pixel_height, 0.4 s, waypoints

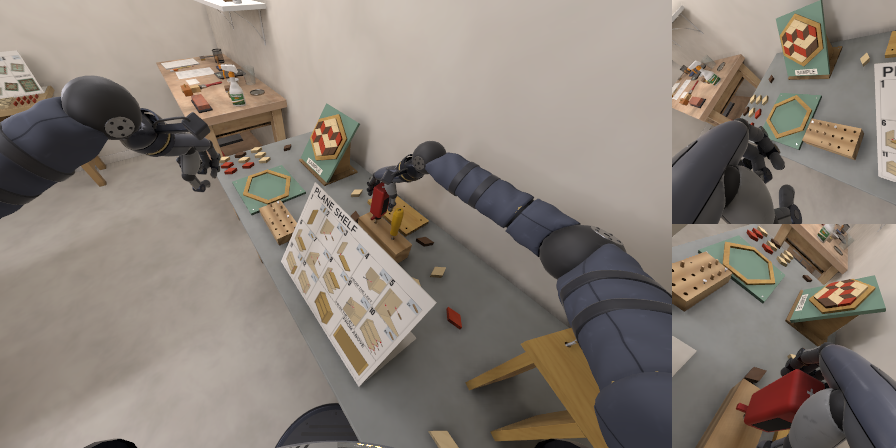R 138 489 559, -1 100 0, -55 -1 84, 73, tips 15 3 124, 21 91 125, 4 91 126, -13 92 121, -28 92 108. L -269 318 417, 0 100 0, -9 0 -100, 8, tips 17 -30 107, 18 -64 108, 6 -43 74, -10 -40 66, -22 -39 59. Base. Head 0 47. Camera 671, 0 73 68, 100 0 0

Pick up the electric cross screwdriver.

R379201173500499498501t500500500i500499500m501501500r500500500l500502499 L210182352500500500499t500499500i500501500m500500500r500500499l500500500 B500500501
